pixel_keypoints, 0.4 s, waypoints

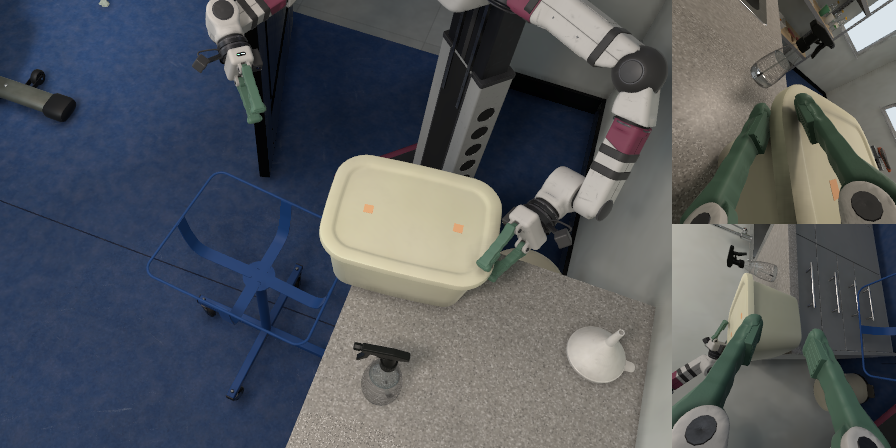R -163 -229 1337, 33 94 -10, -25 19 95, 42. L 280 80 1206, -71 70 -11, -43 -55 -72, 22. Camera 2144, 4 -50 -87

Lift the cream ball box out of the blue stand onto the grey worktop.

R400250500421323500417339500 L718530482669593491672601478
